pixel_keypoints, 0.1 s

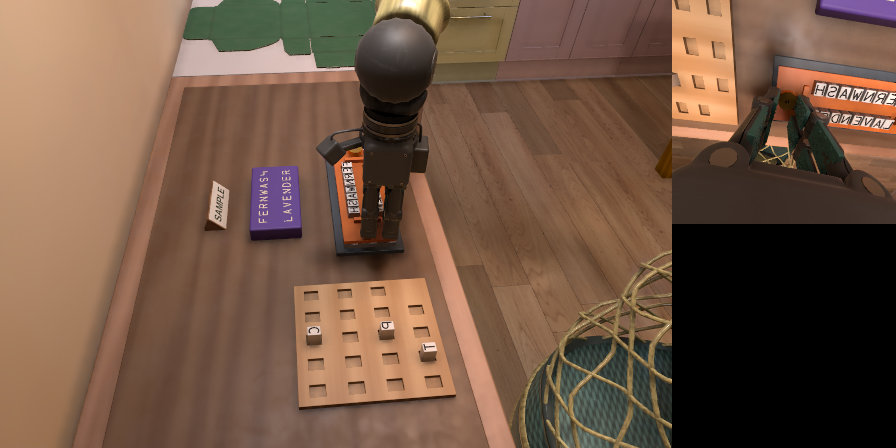R 61 -8 716, -1 72 70, 7 -69 72, 22. Camera 555, 1 -71 -70

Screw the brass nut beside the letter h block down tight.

R549388493537505502547485487
